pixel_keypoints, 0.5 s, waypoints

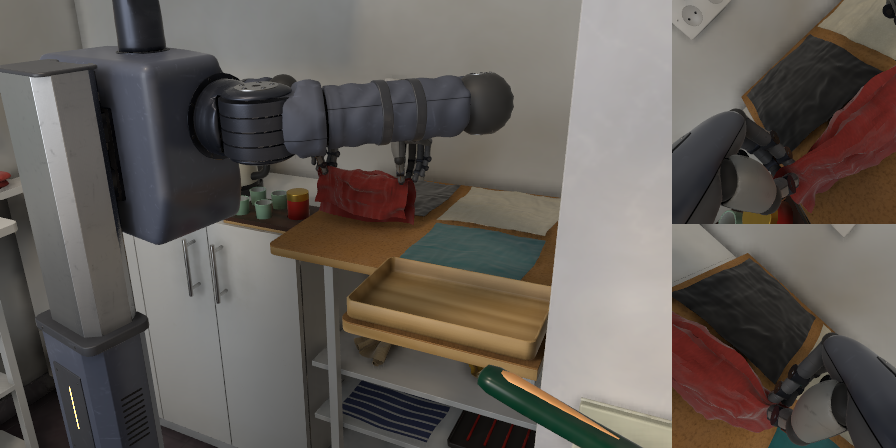R 149 -106 1410, -1 92 39, 34 -36 87, 1, tips 15 33 124, 20 47 124, 5 52 124, -13 47 121, -27 49 109. L -22 -130 1492, 7 94 34, -63 30 -71, 0, tips 16 -41 123, 22 -55 125, 4 -54 125, -12 -49 122, -27 -51 109. Base. Camera 1421, -3 -93 -37

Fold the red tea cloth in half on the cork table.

R568349500564430502567427498t502517494i500491497m500499499r500501500l500500500 L486341500t500489496i499509497m500504498r500499500l500500500 B500500500
